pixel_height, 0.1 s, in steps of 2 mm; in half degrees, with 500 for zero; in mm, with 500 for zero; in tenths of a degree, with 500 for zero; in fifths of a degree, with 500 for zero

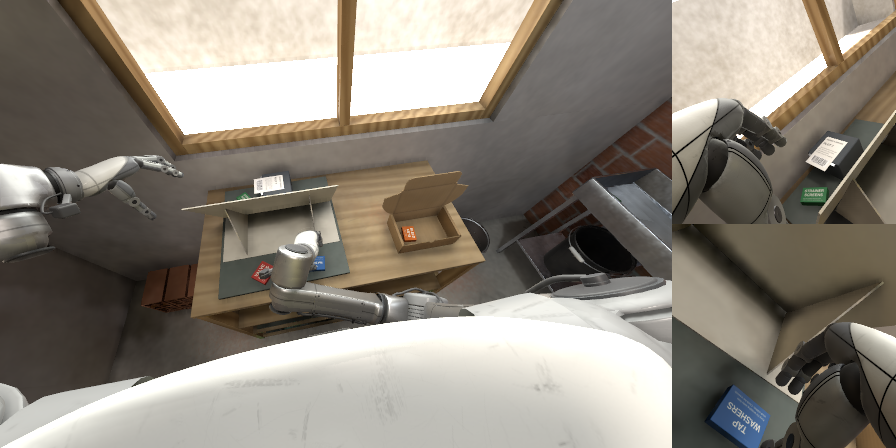R -73 654 288, 20 98 1, -7 0 100, 55, tips 13 15 134, 24 85 135, 7 86 135, -12 87 132. L -415 422 348, 24 95 19, -27 25 -93, 100, tips 9 7 134, 25 -109 136, 6 -109 135, -11 -110 132. Base. Head -11 58. Camera 1536, 0 85 53, 100 0 0

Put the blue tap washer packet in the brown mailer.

R310255441501503500500t500499500i500500500m500500500r500500500 L163193557500500500499t500500500m500499500r500500500 B500500500
